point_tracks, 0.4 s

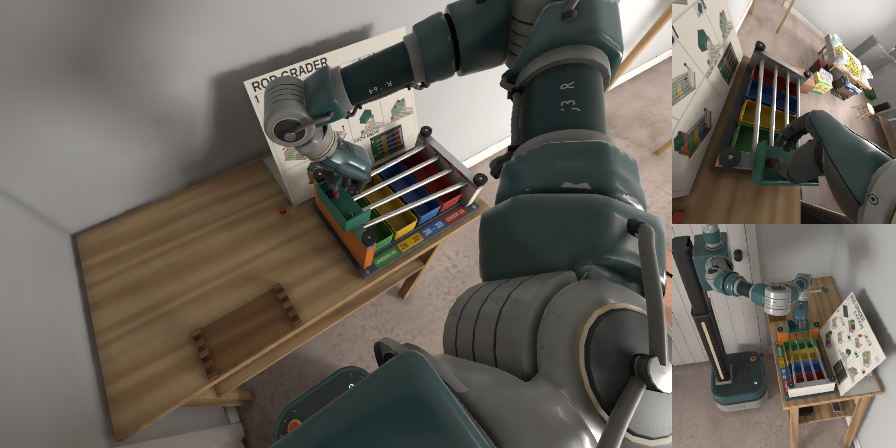R 14 -78 604, -10 53 84, 97 -13 19, 16, tips 15 31 124, 24 62 126, 6 62 125, -10 41 60, -22 40 55. Base. Head -32 59. Camera 631, 0 -52 -85
0: (350.1, 139.7, 0.504)
1: (333.3, 185.9, 0.601)
2: (350.4, 184.1, 0.608)
3: (0.015, 0.031, 0.124)
4: (0.024, 0.062, 0.126)
5: (0.006, 0.062, 0.125)
6: (-0.010, 0.041, 0.060)
7: (-0.022, 0.040, 0.055)
base: (0.000, 0.000, 0.000)
head: (-0.559, 1.022)

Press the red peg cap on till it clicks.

0: (350.8, 145.4, 0.513)
1: (335.5, 189.8, 0.612)
2: (352.4, 187.7, 0.618)
4: (0.024, 0.062, 0.125)
5: (0.006, 0.063, 0.126)
6: (-0.010, 0.040, 0.065)
7: (-0.021, 0.039, 0.059)
